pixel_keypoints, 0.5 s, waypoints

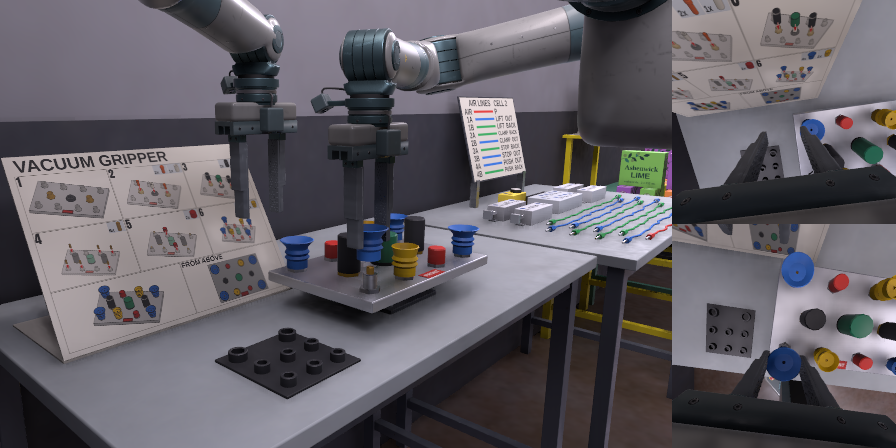R 49 18 827, 1 98 21, 68 -16 72, 53. L -123 -27 894, 0 98 21, 67 -15 72, 59. Base. Camera 340, 0 -98 -21

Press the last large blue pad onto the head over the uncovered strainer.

R533403503519528507545517498 L421362500442469500404479500
